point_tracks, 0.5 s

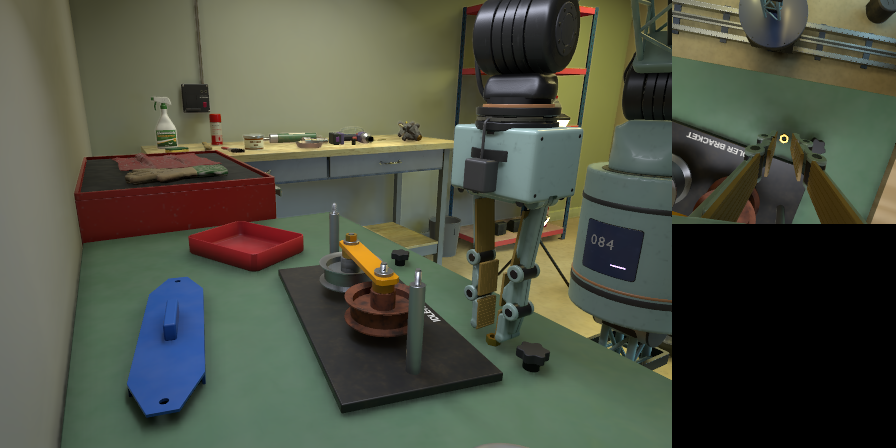R 207 118 579, 0 96 27, 49 24 -84, 28. Camera 314, 0 -96 -28
0: (504.3, 225.1, 0.546)
1: (480.8, 306.7, 0.599)
2: (510.0, 321.9, 0.559)

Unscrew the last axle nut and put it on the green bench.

0: (479.4, 159.2, 0.546)
1: (469.0, 246.0, 0.602)
2: (473.8, 258.3, 0.556)
